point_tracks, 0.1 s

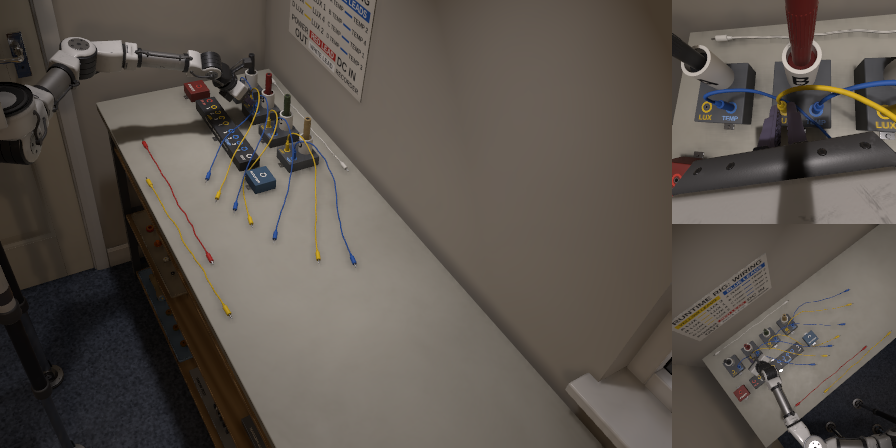R -284 -400 2024, 38 28 88, 68 56 -47, 10. Base. Camera 2047, 10 -72 -69
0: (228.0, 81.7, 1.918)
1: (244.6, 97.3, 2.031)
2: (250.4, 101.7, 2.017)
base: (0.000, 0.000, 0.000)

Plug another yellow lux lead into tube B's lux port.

0: (227.8, 81.5, 1.917)
1: (243.5, 96.3, 2.033)
2: (251.4, 102.3, 2.013)
